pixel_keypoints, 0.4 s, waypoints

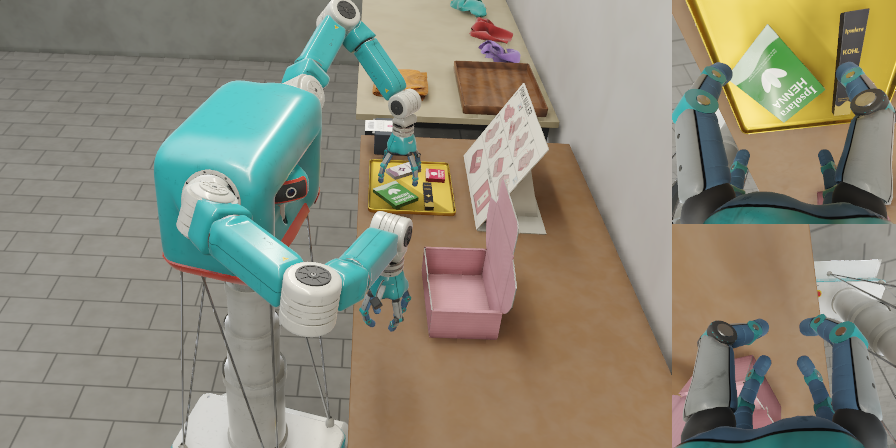R 100 192 1540, -2 83 56, -46 -50 73, 44, tips 0 -29 124, 29 0 123, 0 29 123, -29 0 124. L 183 -146 2141, -2 84 55, 82 -30 48, 120, tips 0 67 123, 67 0 123, 0 -67 123, -67 0 123. Base. Camera 1174, 2 -83 -56

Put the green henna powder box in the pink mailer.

R550568500i501500500m500501500r500500500 L562369510579414511539435509t500500499i499500500m500500500r500500500 B500500500
